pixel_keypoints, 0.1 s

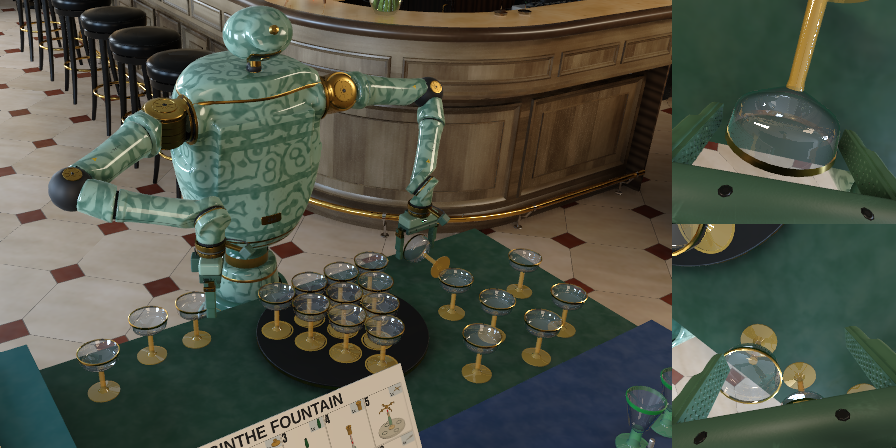R -280 168 1725, -3 88 47, 6 47 -88, 110. L 231 75 2199, -4 87 49, -81 25 -52, 110. Base. Camera 1136, 3 -88 -47

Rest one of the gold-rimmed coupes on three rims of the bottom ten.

R375541500 L581483500559547499595527501 B500500500
